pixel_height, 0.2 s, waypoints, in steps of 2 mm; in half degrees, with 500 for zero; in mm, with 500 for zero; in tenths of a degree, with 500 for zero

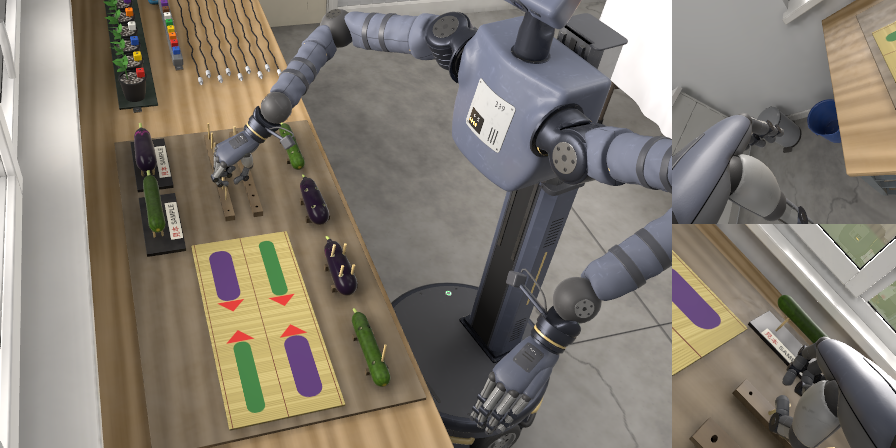R -181 1194 1373, -12 99 -6, -85 -14 -51, 5, tips 17 33 106, 18 61 107, 6 43 74, -10 40 66, -21 39 59. L 347 1070 713, 0 100 0, 76 0 65, 96, tips 15 12 123, 21 -106 124, 4 -106 125, -13 -107 122, -28 -104 102. Base. Camera 2042, 4 69 72, 100 -6 0

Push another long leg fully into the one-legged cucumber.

R224183418500505501501t500500500i500500500m500500499r500500500l500500500 L500398486 B500500500
